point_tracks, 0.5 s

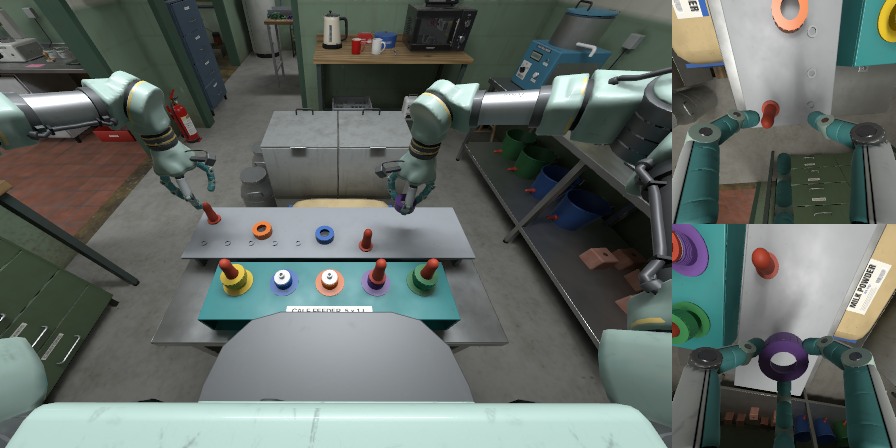R 185 -59 595, 0 63 77, 28 -74 61, 48, tips 0 -33 146, 28 16 146, -28 16 146. L -373 -77 600, 0 65 76, 43 69 -58, 62, tips 0 39 146, 34 -20 147, -34 -19 146. Base. Head 0 50. Camera 620, 0 -64 -77
0: (417.6, 162.6, 0.502)
1: (403.6, 209.8, 0.574)
2: (405.8, 192.1, 0.616)
3: (0.000, -0.033, 0.146)
4: (0.028, 0.016, 0.146)
5: (-0.028, 0.016, 0.146)
10: (170.6, 154.9, 0.509)
11: (196.8, 204.1, 0.576)
12: (194.8, 185.3, 0.624)
13: (0.000, 0.039, 0.146)
14: (0.034, -0.020, 0.147)
15: (-0.034, -0.019, 0.146)
base: (0.000, 0.000, 0.000)
head: (0.002, 0.873)

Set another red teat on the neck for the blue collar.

0: (404.4, 191.6, 0.405)
1: (398.3, 241.1, 0.482)
2: (385.3, 223.5, 0.514)
3: (0.000, -0.017, 0.141)
4: (0.008, 0.005, 0.138)
5: (-0.008, 0.005, 0.138)
10: (177.2, 162.0, 0.559)
11: (204.5, 204.9, 0.631)
12: (195.0, 189.8, 0.671)
14: (0.034, -0.019, 0.146)
